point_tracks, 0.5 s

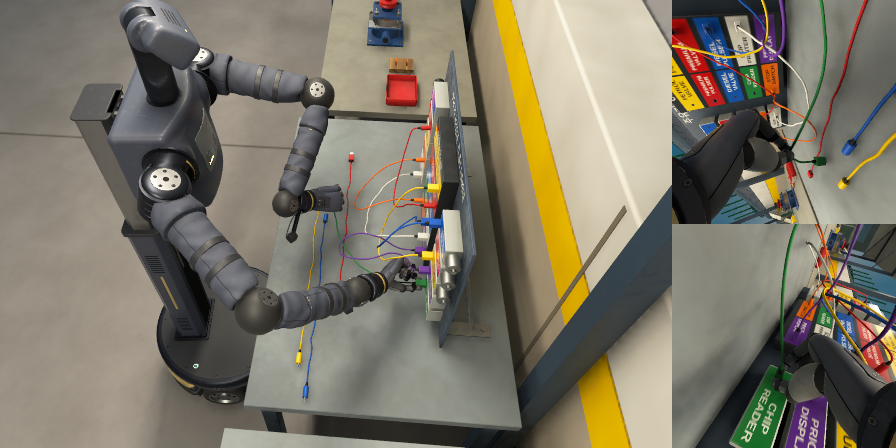R 222 161 1386, 90 32 31, 4 -74 67, 4, tips 17 34 124, 16 61 126, 6 45 63, -10 43 56, -22 42 51. L -6 -79 1537, 14 -27 95, -99 -13 10, 0, tips 16 -41 125, 17 -51 125, 7 -45 63, -10 -43 56, -22 -42 51. Base. Camera 1260, 0 -62 -78
0: (377.9, 269.0, 1.349)
1: (416.5, 285.4, 1.378)
2: (415.9, 278.3, 1.394)
3: (0.017, 0.034, 0.124)
4: (0.016, 0.061, 0.126)
5: (0.006, 0.045, 0.063)
6: (-0.010, 0.043, 0.056)
7: (-0.022, 0.042, 0.051)
10: (326.9, 206.5, 1.423)
11: (329.7, 196.5, 1.538)
12: (336.2, 197.3, 1.536)
13: (0.016, -0.041, 0.125)
14: (0.017, -0.051, 0.125)
15: (0.007, -0.045, 0.063)
16: (-0.010, -0.043, 0.056)
17: (-0.022, -0.042, 0.051)
base: (0.000, 0.000, 0.000)

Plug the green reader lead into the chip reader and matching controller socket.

0: (379.7, 269.1, 1.348)
1: (418.3, 285.0, 1.378)
2: (417.8, 279.0, 1.391)
3: (0.019, 0.070, 0.107)
4: (0.023, 0.025, 0.107)
7: (-0.021, 0.042, 0.051)
10: (326.3, 231.0, 1.441)
11: (329.2, 219.4, 1.556)
12: (335.6, 220.2, 1.554)
13: (0.017, -0.060, 0.118)
14: (0.020, -0.033, 0.118)
17: (-0.021, -0.042, 0.051)
